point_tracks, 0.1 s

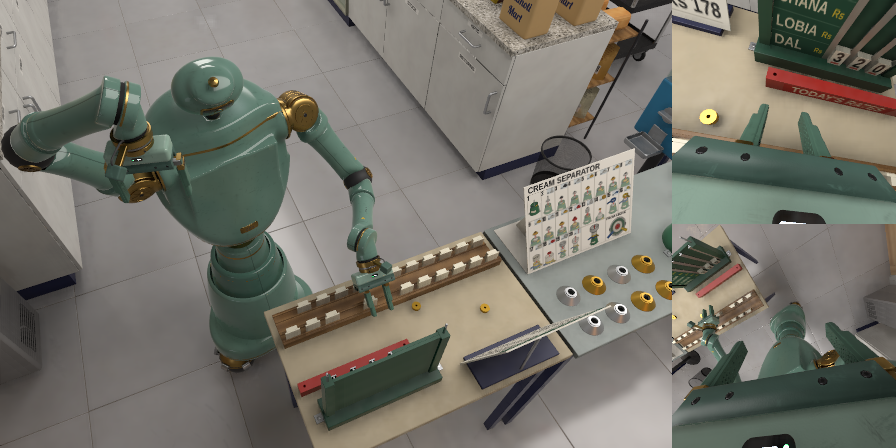R -351 -63 971, 3 64 76, -99 12 -7, 110. L 131 242 1419, 28 95 15, -92 31 -24, 43. Base. Camera 1364, 0 -61 -79
0: (135.2, 143.9, 0.879)
1: (189.2, 187.2, 0.975)
2: (121.8, 194.7, 0.967)
10: (369.6, 268.5, 1.401)
11: (371.0, 311.6, 1.412)
12: (390.7, 304.0, 1.427)
base: (0.000, 0.000, 0.000)

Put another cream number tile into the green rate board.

0: (135.2, 144.0, 0.879)
1: (189.2, 187.3, 0.975)
2: (121.8, 194.8, 0.966)
10: (382.0, 252.6, 1.430)
11: (383.3, 294.9, 1.441)
12: (402.4, 287.5, 1.456)
